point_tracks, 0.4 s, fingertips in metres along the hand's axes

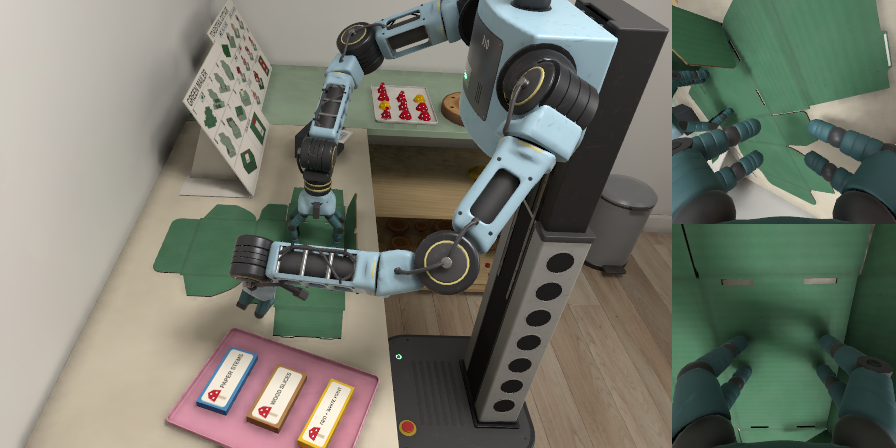R -47 31 1259, -5 80 60, 100 5 1, 74, tips 19 -45 131, 19 45 131, -19 45 131, -19 -45 131. L -129 122 1073, 2 29 96, -47 84 -25, 41, tips 19 29 113, 19 -29 113, -19 -28 113, -19 29 113. Base. Camera 1558, 5 -80 -60
0: (316.4, 193.6, 1.187)
1: (294.9, 235.4, 1.258)
2: (335.1, 237.4, 1.259)
3 thumb: (0.019, -0.045, 0.131)
4 index: (0.019, 0.045, 0.131)
5 middle: (-0.019, 0.045, 0.131)
6 ring: (-0.019, -0.045, 0.131)
10: (261.2, 271.7, 0.958)
11: (262.2, 297.6, 1.065)
12: (277.7, 271.0, 1.080)
13 thumb: (0.019, 0.029, 0.113)
14 index: (0.019, -0.029, 0.113)
15 middle: (-0.019, -0.028, 0.113)
16 ring: (-0.019, 0.029, 0.113)
base: (0.000, 0.000, 0.000)

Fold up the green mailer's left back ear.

0: (316.6, 196.9, 1.194)
1: (294.3, 238.4, 1.264)
2: (336.1, 240.4, 1.265)
3 thumb: (0.018, -0.048, 0.131)
4 index: (0.019, 0.047, 0.131)
5 middle: (-0.019, 0.043, 0.131)
6 ring: (-0.019, -0.045, 0.132)
10: (251.7, 273.1, 0.958)
11: (257.0, 297.5, 1.067)
12: (262.7, 267.6, 1.082)
13 thumb: (0.019, 0.028, 0.113)
15 middle: (-0.019, -0.029, 0.113)
16 ring: (-0.019, 0.028, 0.113)
